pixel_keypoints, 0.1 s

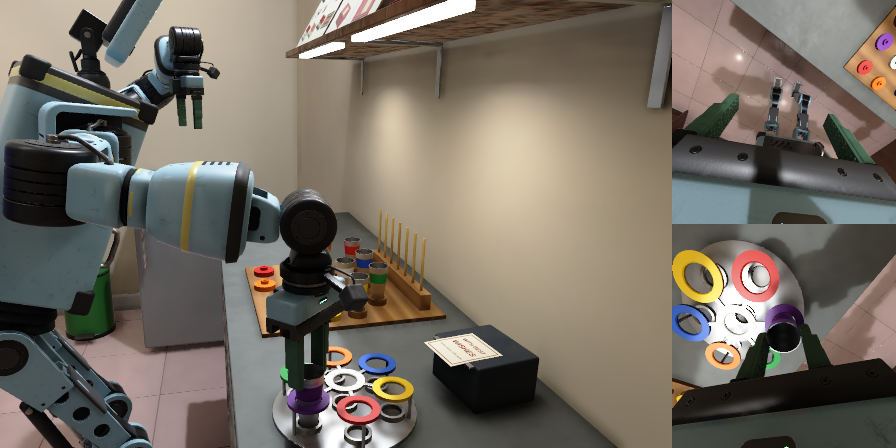R -38 197 681, -1 97 25, -55 21 -81, 40. L -393 -272 1368, -1 97 26, 57 22 -79, 110. Base. Camera 456, 1 -97 -26

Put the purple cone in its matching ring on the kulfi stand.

R471589500488697511453735489 L351279500 B500500500
